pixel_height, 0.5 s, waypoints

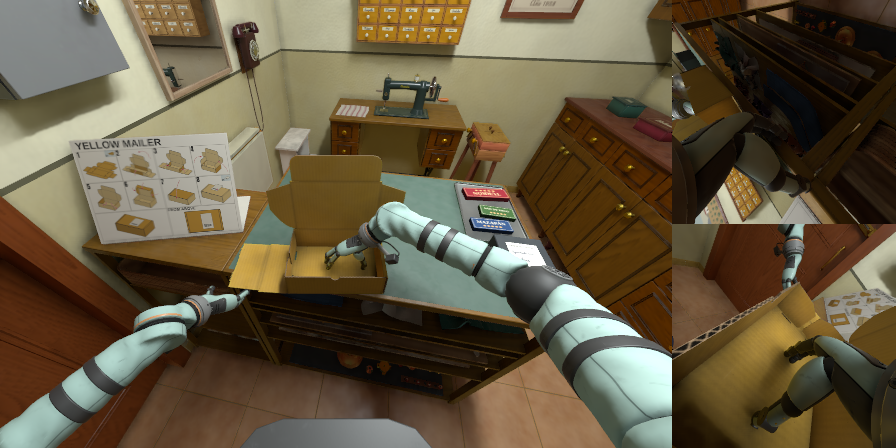R 29 553 399, -3 100 1, -100 -3 4, 81, tips 13 -7 103, 18 89 104, 3 90 106. L -286 568 338, -32 47 82, -93 -30 -19, 58, tips 13 -4 105, 18 -75 105, 4 -74 105. Base. Head 0 40. Camera 566, 0 70 72, 100 0 0

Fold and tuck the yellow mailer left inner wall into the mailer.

R346268003499500497488t500501500i500500500m501493502 L224271069489509496501t500500500i500500500m500499501 B500500500 E501500
